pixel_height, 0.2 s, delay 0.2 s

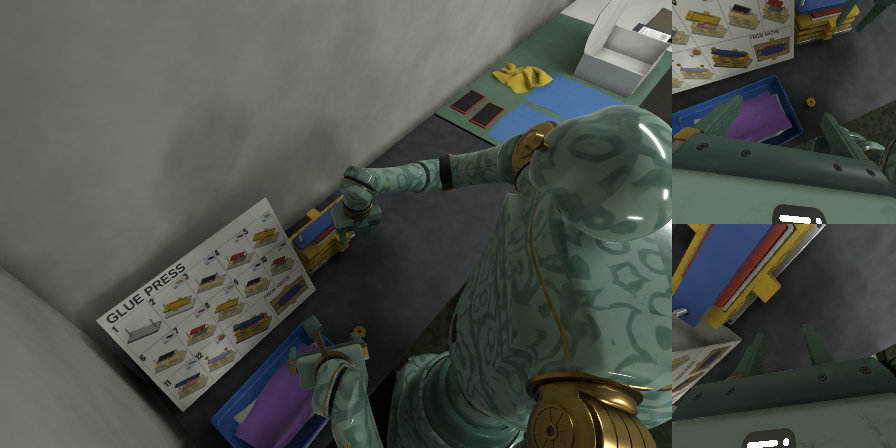R 46 868 605, -1 100 1, 95 0 30, 51. L -24 779 290, -14 78 61, 97 -1 24, 110. Base. Camera 992, 0 80 60, 100 0 0

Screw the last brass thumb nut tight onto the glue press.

R355255116500421500500 L323348213500500500500
